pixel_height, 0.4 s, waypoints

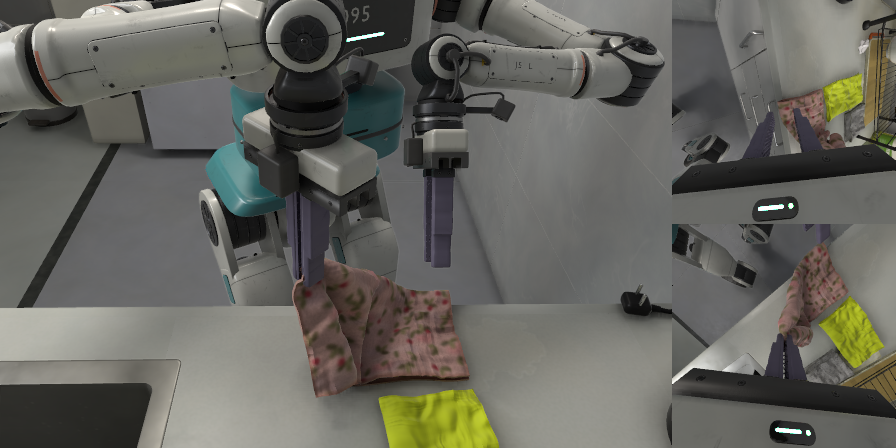R -21 401 416, 0 100 -1, 71 0 -70, 3. L 148 495 544, 2 83 -55, 2 -55 -83, 36. Camera 551, 1 63 78, 100 -2 0

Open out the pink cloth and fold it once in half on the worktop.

R288275135501546500497 L436262047
